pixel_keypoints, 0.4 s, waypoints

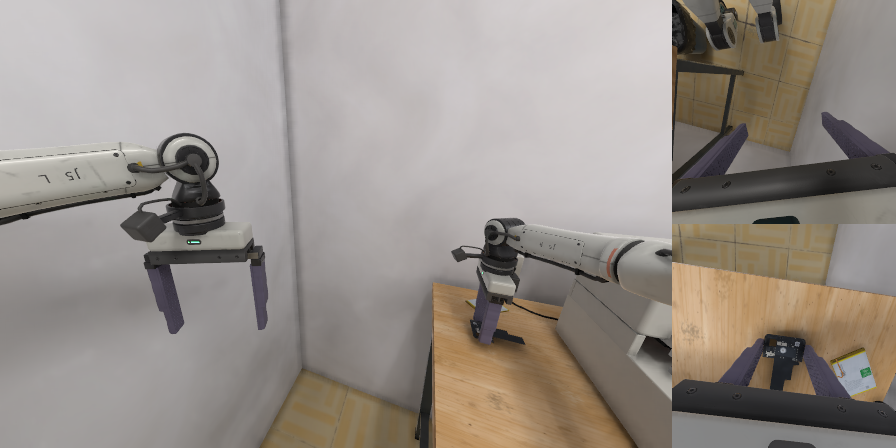R 374 263 575, 0 95 31, 38 -28 88, 70. L -194 161 372, 0 95 31, -100 2 -6, 128. Base. Head -4 18. Camera 459, 0 -95 -31

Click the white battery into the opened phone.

R654586495647664502642632490 L371545500 B500500500
